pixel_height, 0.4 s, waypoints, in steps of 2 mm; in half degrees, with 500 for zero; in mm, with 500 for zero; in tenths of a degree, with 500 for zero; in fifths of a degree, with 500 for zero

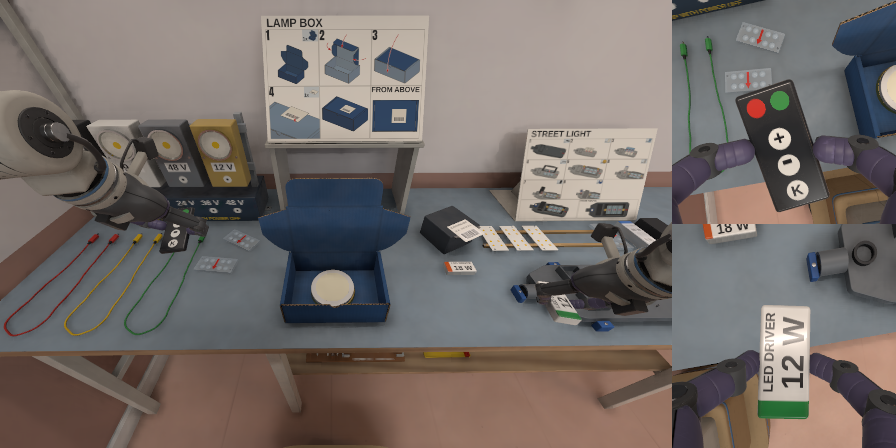R 397 398 243, 7 94 34, 98 0 -20, 30, tips 0 -24 145, 0 23 146. L -267 290 315, 2 88 48, 99 5 -14, 38, tips 0 27 130, 0 -27 131. Base. Head 0 41. Camera 1369, 0 66 75, 100 0 0

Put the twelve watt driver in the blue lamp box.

R559300486500500500485t500513496i500481494 L246247509492525502485t500495498i500508497 B500500500
